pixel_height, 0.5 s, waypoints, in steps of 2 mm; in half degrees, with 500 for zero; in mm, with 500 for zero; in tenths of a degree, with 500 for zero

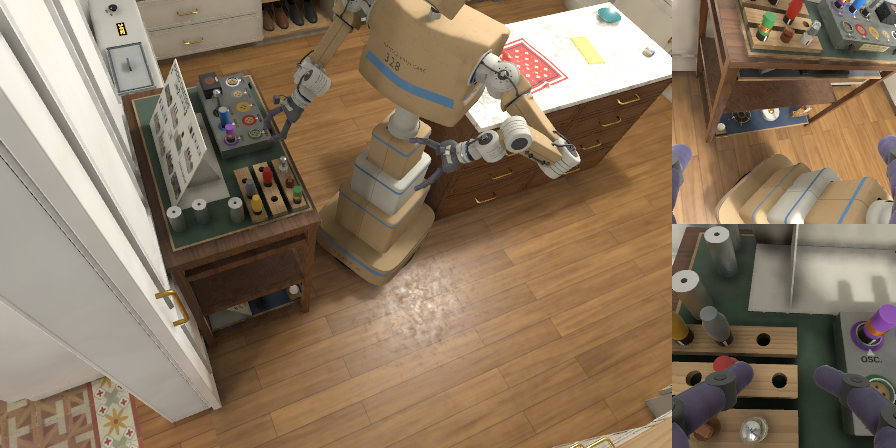R -124 1139 1043, -62 74 -25, -38 0 93, 42, tips 0 -30 146, 0 29 146. L 336 1076 893, -70 67 24, -13 -44 89, 126, tips 0 75 146, 0 -74 147. Base. Camera 2224, 7 85 52, 100 -8 0

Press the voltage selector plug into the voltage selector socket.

R296156519503501493501t500500500i500500500 L415163574500500500500 B500500500
